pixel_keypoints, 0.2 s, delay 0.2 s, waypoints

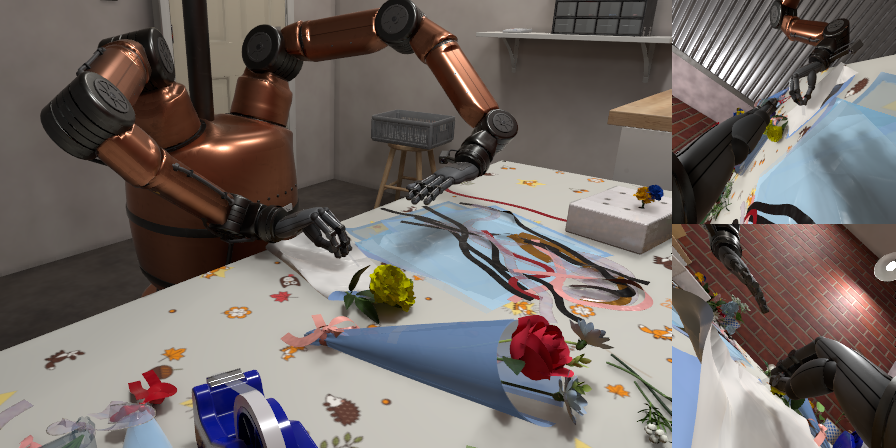R 12 41 925, 72 68 -13, 53 -66 -53, 0, tips 13 35 104, 18 44 105, 3 44 105, -11 39 102. L 175 -13 1004, -28 96 4, 62 15 77, 25, tips 46 -87 62, 22 -120 81, 4 -129 86, -14 -122 82. Camera 1148, 1 -94 -35

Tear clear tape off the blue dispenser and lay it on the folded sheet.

R455452495492544511510522495t500483501i500517501m500516500r499520501 L615392500601490498591484502t500500500i500500500m500500500r500501501
